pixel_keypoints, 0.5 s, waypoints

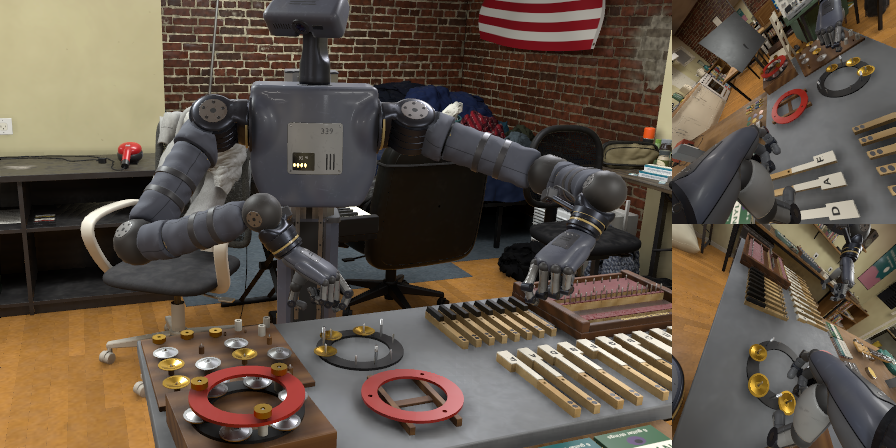R -32 169 1319, -1 97 26, 99 5 -16, 30, tips 16 16 107, 16 78 108, 6 43 74, -10 40 66, -21 39 60. L 370 140 1218, -3 96 27, 82 -13 56, 31, tips 16 -15 107, 16 -79 108, 6 -44 74, -9 -40 66, -21 -39 59. Base. Camera 584, 3 -96 -27

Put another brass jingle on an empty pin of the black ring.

R406575416394668422422674415t499499501i500500500m500500500r500500500l500500500 L716520500716613499700621501t500500500i500500500m500500500r500500500l500500500 B500500500
